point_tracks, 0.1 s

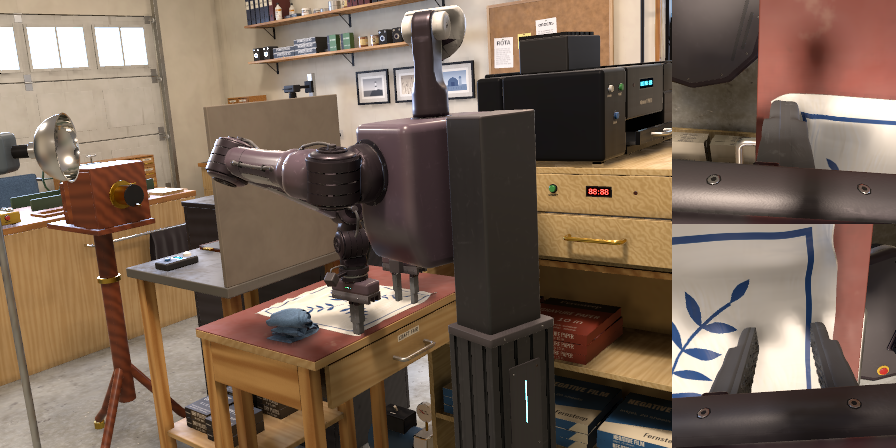R 186 194 1843, 9 98 19, 74 7 -66, 40. L 53 245 1639, 8 98 20, -74 -7 67, 0. Base. Camera 1372, -8 -98 -19
0: (402.5, 252.3, 1.820)
1: (396.4, 295.0, 1.863)
2: (414.9, 298.0, 1.823)
10: (353.7, 278.3, 1.615)
11: (354.4, 326.8, 1.645)
12: (360.9, 328.3, 1.632)
base: (0.000, 0.000, 0.000)

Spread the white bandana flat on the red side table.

0: (402.4, 251.1, 1.819)
1: (396.2, 293.8, 1.863)
2: (414.7, 296.9, 1.823)
10: (351.5, 277.5, 1.611)
11: (352.1, 326.2, 1.640)
12: (358.6, 327.7, 1.627)
